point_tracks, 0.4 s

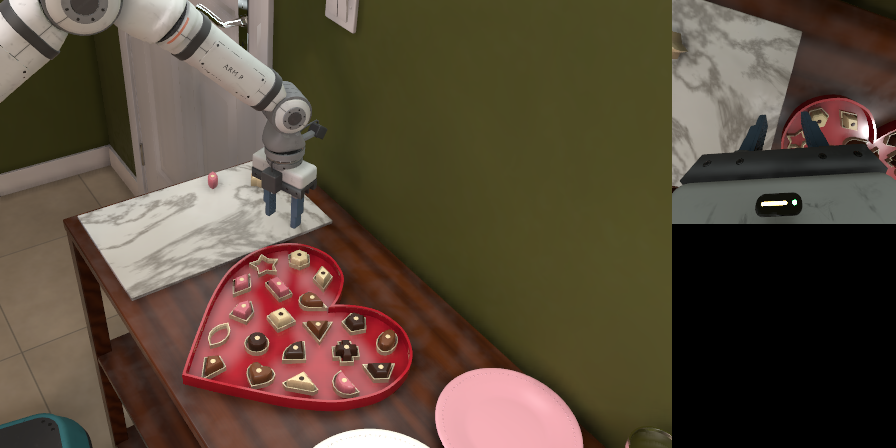R -98 -18 1293, -7 78 62, 82 40 -41, 48. Base. Camera 1657, 8 -77 -63
0: (283.5, 159.0, 1.218)
1: (267.8, 206.1, 1.307)
2: (296.7, 220.7, 1.279)
base: (0.000, 0.000, 0.000)

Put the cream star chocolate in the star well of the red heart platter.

0: (267.7, 124.5, 1.303)
1: (250.2, 174.1, 1.382)
2: (283.8, 179.8, 1.375)
